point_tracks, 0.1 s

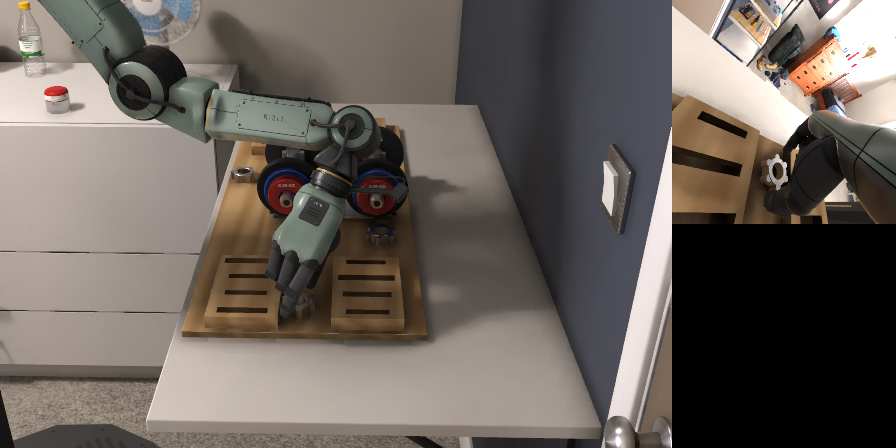R -56 107 1248, -24 80 55, -39 44 -81, 43, tips 19 13 149, 19 98 150, 8 52 90, -13 48 79. Base. Camera 738, 1 -88 -48
0: (316.1, 230.7, 1.182)
1: (307.1, 282.2, 1.274)
2: (289.5, 303.0, 1.223)
3: (0.019, 0.013, 0.149)
4: (0.019, 0.098, 0.150)
5: (0.008, 0.052, 0.090)
6: (-0.013, 0.048, 0.079)
base: (0.000, 0.000, 0.000)

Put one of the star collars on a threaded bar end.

0: (316.1, 234.4, 1.185)
1: (306.5, 286.4, 1.274)
2: (290.5, 305.5, 1.228)
3: (0.019, 0.017, 0.149)
4: (0.019, 0.093, 0.150)
